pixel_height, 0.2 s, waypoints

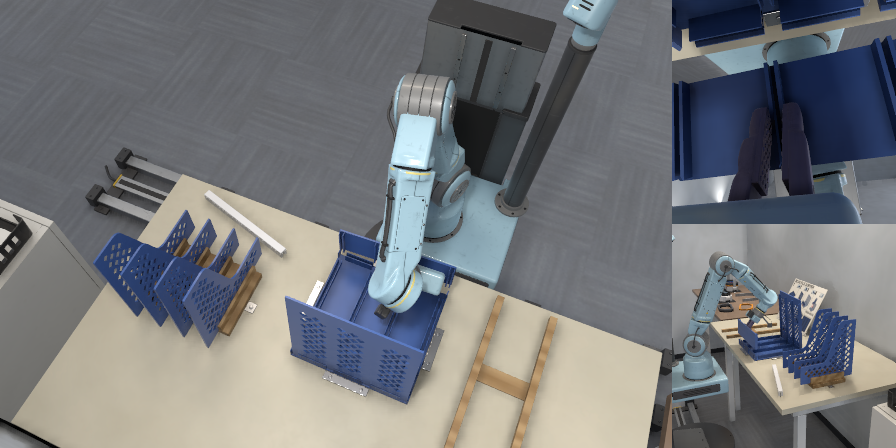R 146 1140 573, 25 77 58, -93 2 37, 10. Base. Camera 1252, -1 86 51, 100 1 0

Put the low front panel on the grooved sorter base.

R407269095501503503490 B500500500
